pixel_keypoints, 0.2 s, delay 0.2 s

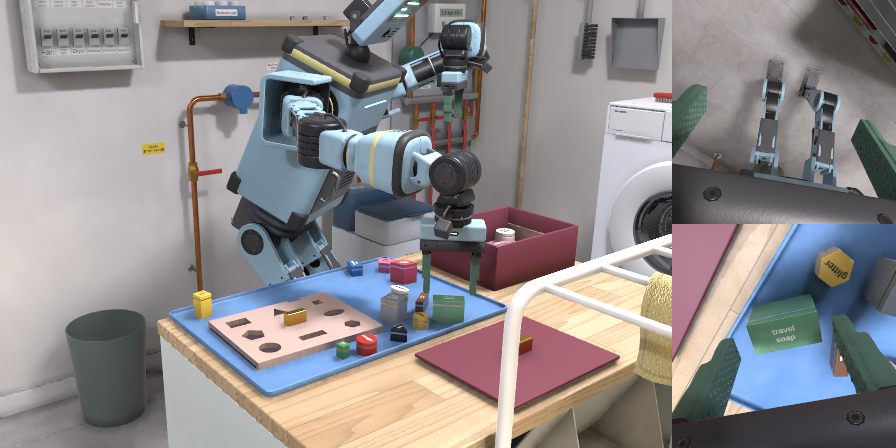R 203 111 1246, 0 96 29, -99 -4 12, 70. L 323 -300 1931, 0 96 29, -39 26 -88, 110. Base. Camera 535, 0 -96 -29

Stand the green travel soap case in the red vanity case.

R615512508637607507586603507 L617271500
